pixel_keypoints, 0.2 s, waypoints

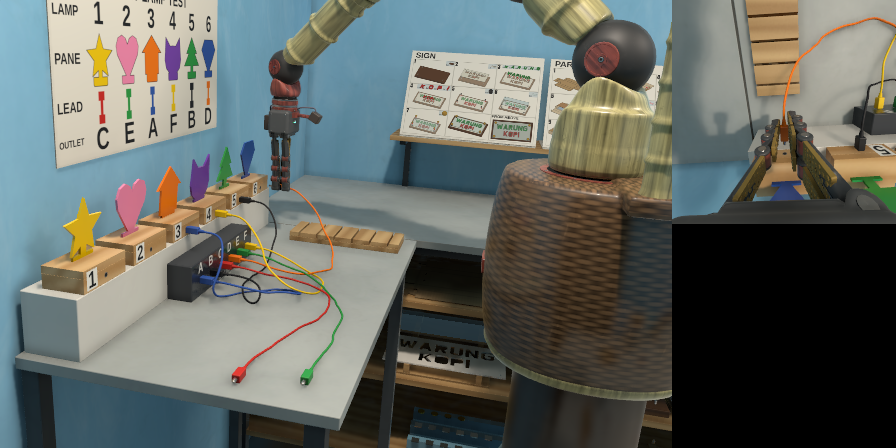R -133 -104 1590, -5 96 26, -25 24 -94, 12. Base. Camera 471, 6 -96 -27

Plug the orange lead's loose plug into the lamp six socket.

R444369503444440500441442507 B500500500
